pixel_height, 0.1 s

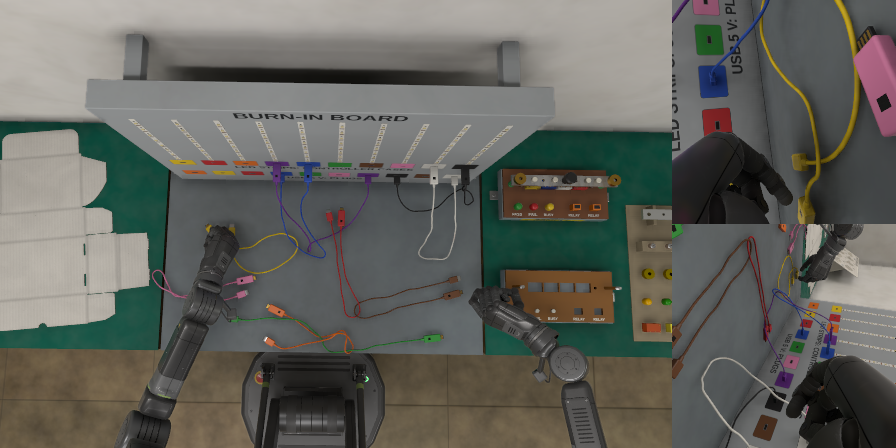R 361 1112 2, 1 59 81, -100 0 1, 17, tips 17 25 107, 17 69 108, 7 44 75, -10 40 66, -21 40 59. L -298 1246 128, -50 67 55, -74 0 -67, 9, tips 15 -30 123, 16 -64 124, 6 -43 74, -10 -40 65, -21 -39 59. Base. Camera 1275, 1 99 13, 100 -1 0

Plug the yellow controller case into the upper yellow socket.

R492286163500500500501t500500500i501500500m500500500r500500500l500500500 L214236022497505497501t499503501i499497501m500500501r500500501l500500500 B500500500
